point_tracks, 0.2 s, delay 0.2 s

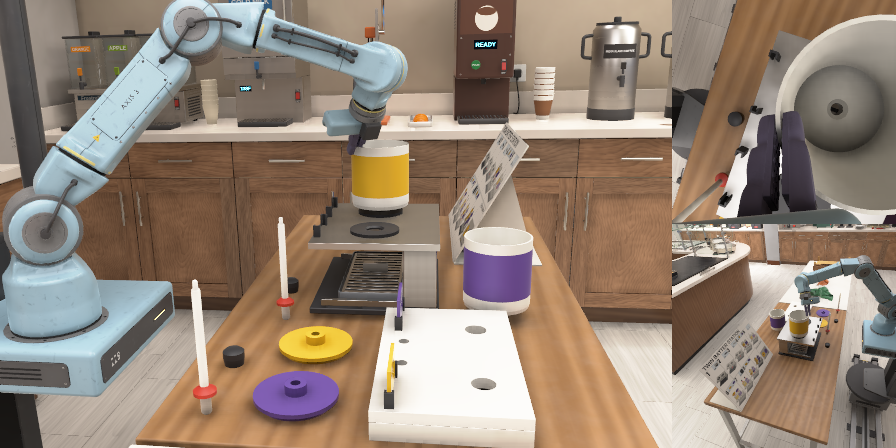R 39 -152 1292, -20 64 74, 93 -12 35, 3. Base. Camera 477, -3 -96 -26
0: (369.0, 99.3, 1.203)
1: (349.3, 147.0, 1.288)
2: (360.0, 146.0, 1.296)
base: (0.000, 0.000, 0.000)

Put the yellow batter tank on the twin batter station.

0: (368.8, 106.6, 1.206)
1: (350.0, 153.7, 1.292)
2: (359.2, 152.8, 1.299)
